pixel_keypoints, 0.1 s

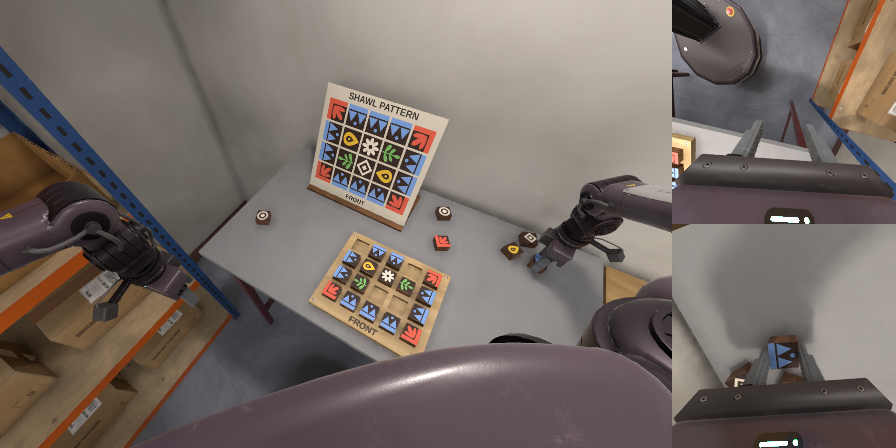R 577 106 773, 0 58 81, -65 62 -44, 39. L -342 155 595, 0 58 81, -94 -28 20, 60. Base. Camera 1517, 0 -58 -81

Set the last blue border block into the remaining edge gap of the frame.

R735513472707540473702558478 L313568500
